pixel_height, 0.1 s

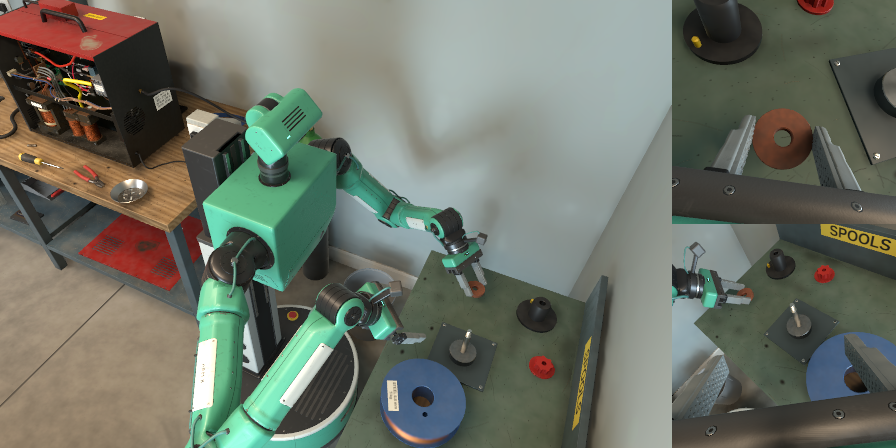R 153 895 628, 70 62 35, 37 10 -92, 110. L 403 1132 891, 44 73 -52, -77 0 -64, 54. Base. Camera 1204, 0 70 71, 100 0 0

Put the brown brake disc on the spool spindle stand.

R405313309500500500500 L472269121500490500490 B500500500
